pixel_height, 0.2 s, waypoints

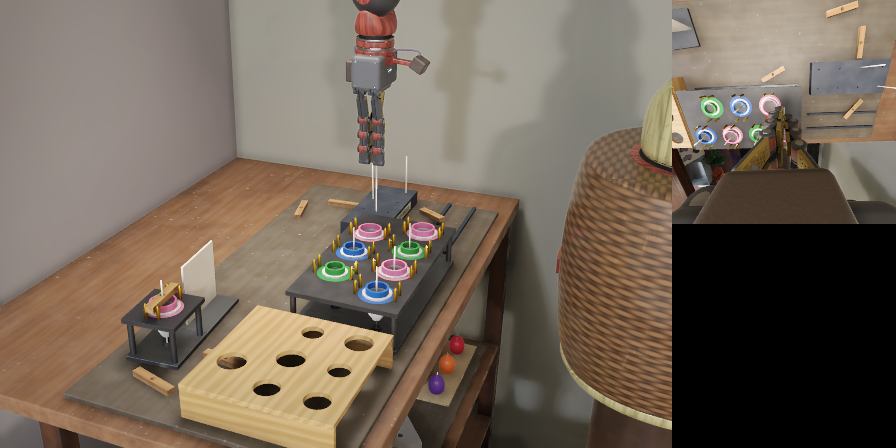R 64 470 1331, 0 100 -1, 39 1 92, 1. Base. Camera 687, 0 41 91, 100 0 0

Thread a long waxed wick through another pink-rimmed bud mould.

R370159211500500500499 B500500500
